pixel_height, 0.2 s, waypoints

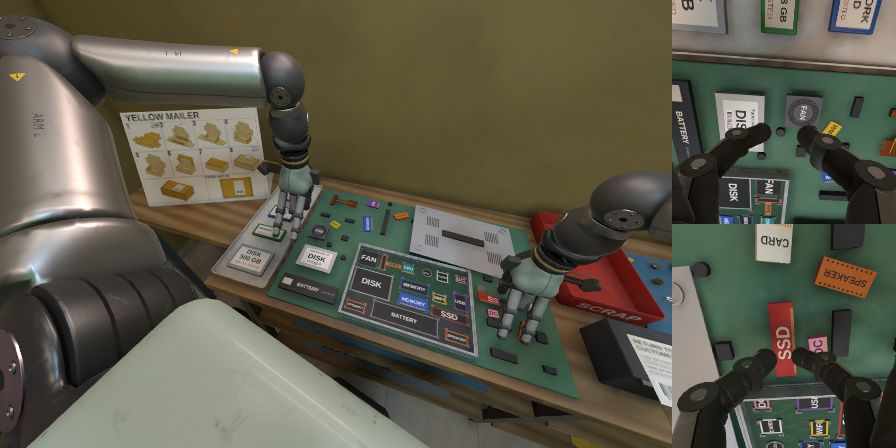R 390 497 226, 1 100 2, -32 2 -95, 11, tips 0 -15 145, 23 95 136, 0 14 147, -23 102 130. L -88 417 426, 0 100 0, 32 0 95, 21, tips 0 20 145, 23 -102 130, 0 -18 146, -23 -102 130. Base. Head 30 48. Camera 551, 0 74 67, 100 0 0

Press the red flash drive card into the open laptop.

R505292064500501500501t500500500i500504497m500500500r500500500 L302209134499500499499t500500500i500499499m500500499r500499499 B500500500
